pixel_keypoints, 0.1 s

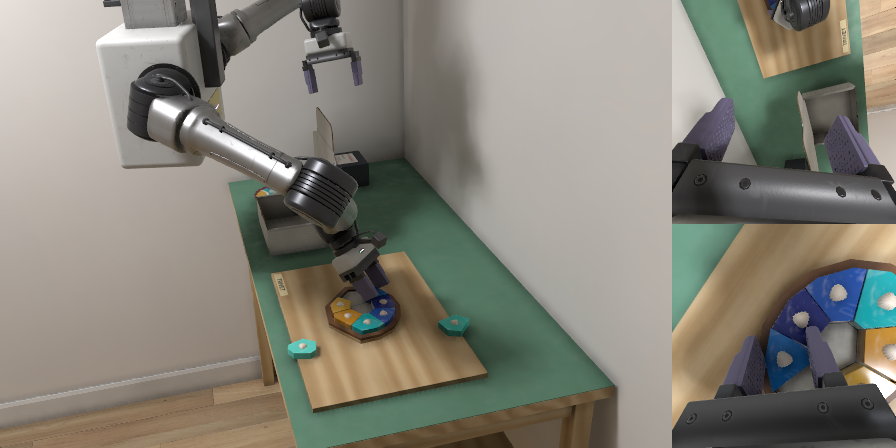R 85 139 1545, 55 83 9, -50 42 -76, 44. L -2 -309 1548, 18 96 21, -95 11 31, 94. Base. Camera 877, -5 -89 -45

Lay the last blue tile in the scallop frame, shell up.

R508527501543584499532604503 L489207500 B500500500
